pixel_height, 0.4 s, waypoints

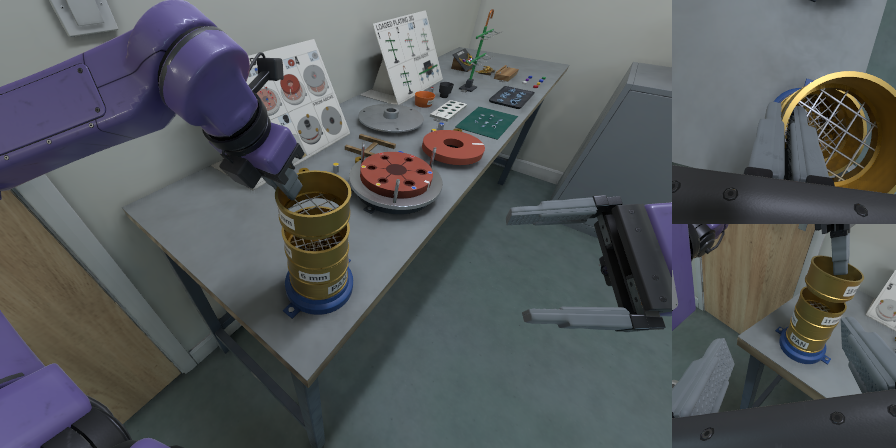R 199 235 193, -95 26 18, 6 -41 91, 94. L -71 260 359, 24 88 40, 85 0 -53, 8. Base. Head 20 43. Camera 468, 0 68 73, 100 0 0

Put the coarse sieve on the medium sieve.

R529262233500500500500 L287190200500500500492 B500500500
